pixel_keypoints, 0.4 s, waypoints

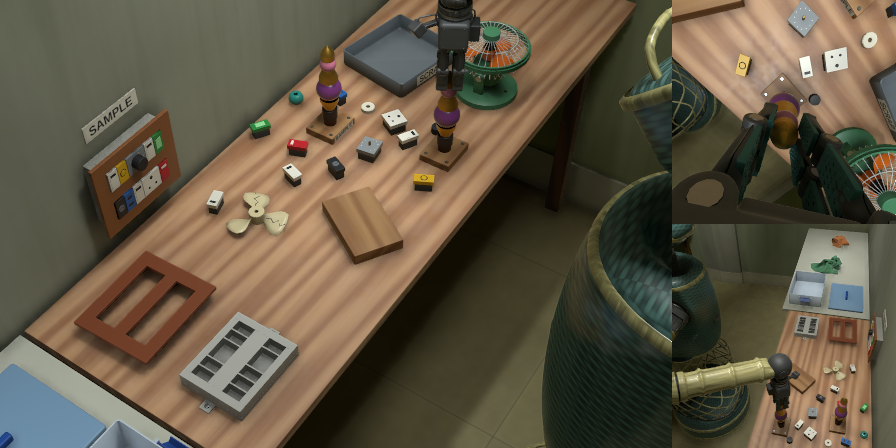R 221 -288 1875, 2 68 73, 7 -73 68, 26. Camera 1396, -3 -68 -73

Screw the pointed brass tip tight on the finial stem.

R616203500605285504620273496
